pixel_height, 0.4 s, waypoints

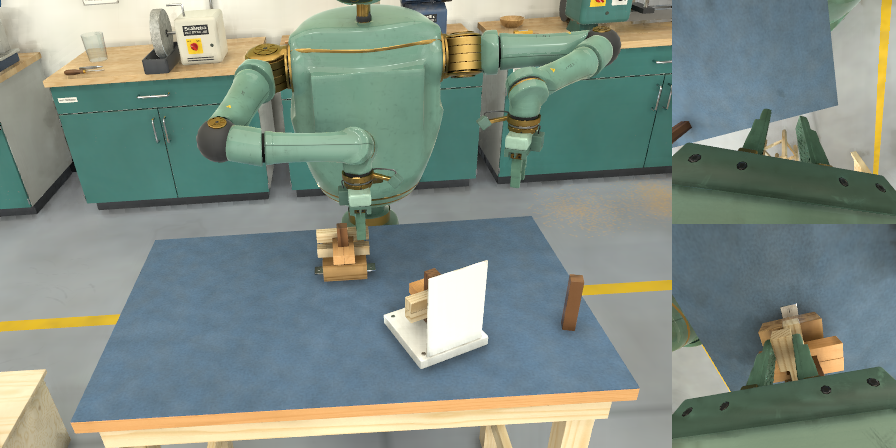R 15 691 1125, 1 100 -1, 2 -1 -100, 23. L 379 605 1179, 1 100 0, 47 0 88, 34. Base. Camera 785, -3 51 86, 100 6 0

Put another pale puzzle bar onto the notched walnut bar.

R360234085500500500477 L517177180 B500500500
